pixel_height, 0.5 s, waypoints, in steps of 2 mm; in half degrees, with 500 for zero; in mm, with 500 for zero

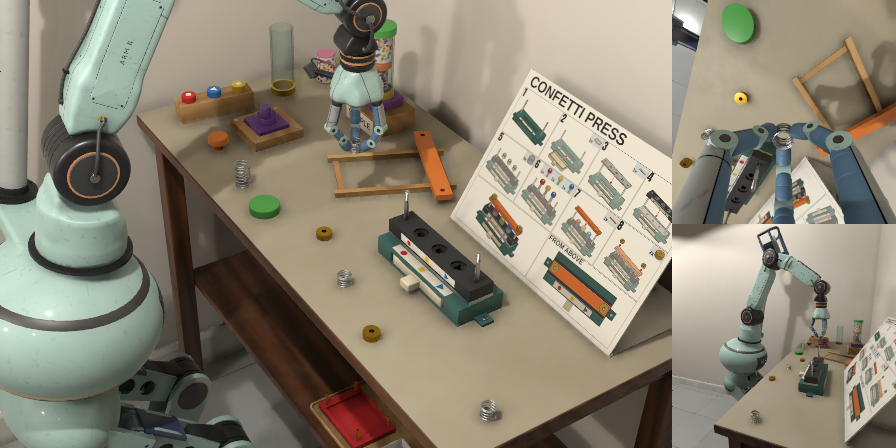R 34 965 1558, -1 100 1, 86 0 51, 19, tips 0 -18 146, 15 8 146, -16 9 146. Camera 1895, 0 59 81, 100 0 0

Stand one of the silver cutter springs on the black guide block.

R409171470499499500485t500507497i490494495m511494495
